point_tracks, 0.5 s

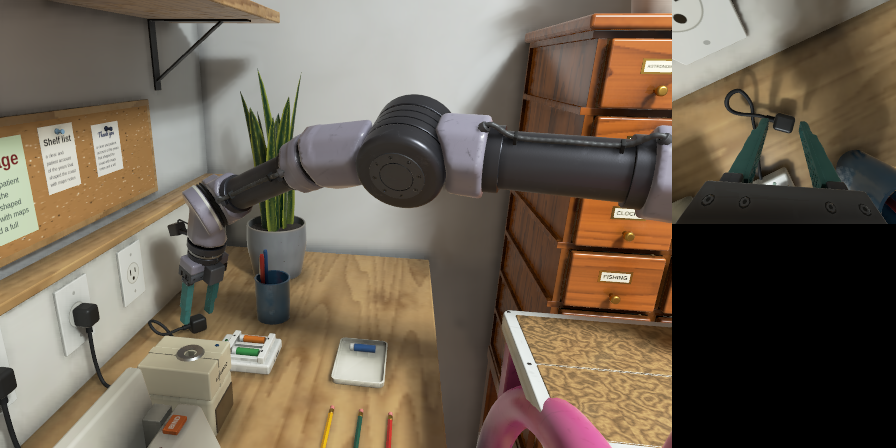R -273 174 938, -24 85 47, 63 -24 74, 45. Camera 508, 1 -95 -32
0: (203.2, 261.8, 0.881)
1: (182.3, 317.2, 0.914)
2: (210.0, 304.9, 0.962)

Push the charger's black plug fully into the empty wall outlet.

0: (203.0, 266.8, 0.886)
1: (182.0, 321.7, 0.919)
2: (209.6, 309.3, 0.967)
